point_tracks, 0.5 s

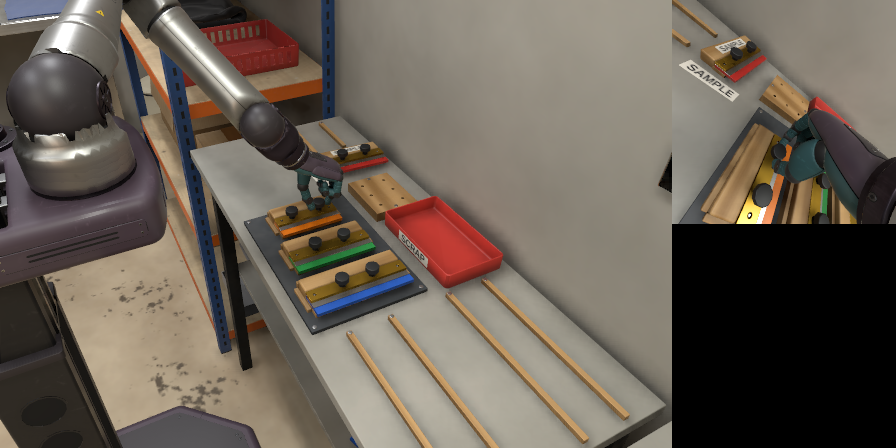R -32 -46 1123, 0 79 61, 89 -28 36, 12, tips 14 27 125, 16 63 125, 7 45 69, -10 42 62, -21 41 56. Base. Camera 1552, 0 -79 -61
0: (318.1, 149.0, 1.050)
1: (312.2, 202.5, 1.117)
2: (326.5, 198.3, 1.129)
3: (0.014, 0.027, 0.125)
4: (0.016, 0.063, 0.125)
5: (0.007, 0.045, 0.069)
6: (-0.010, 0.042, 0.062)
7: (-0.021, 0.041, 0.056)
base: (0.000, 0.000, 0.000)

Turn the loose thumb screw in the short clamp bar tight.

0: (318.1, 148.8, 1.050)
1: (312.5, 202.2, 1.118)
2: (326.4, 198.1, 1.129)
3: (-0.001, 0.029, 0.124)
4: (0.030, 0.062, 0.125)
7: (-0.021, 0.041, 0.055)
